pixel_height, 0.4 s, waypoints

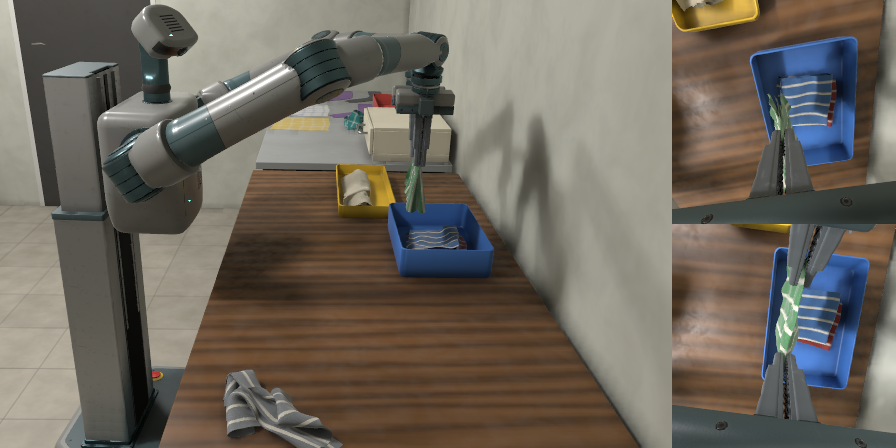R 208 418 1455, 0 100 7, 100 0 -1, 3. L 214 431 1570, 0 97 -23, 100 0 0, 4. Base. Camera 676, 1 37 93, 100 -2 0

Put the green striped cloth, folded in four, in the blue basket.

R421198157472500501498 L415198116470500501496 B500500500
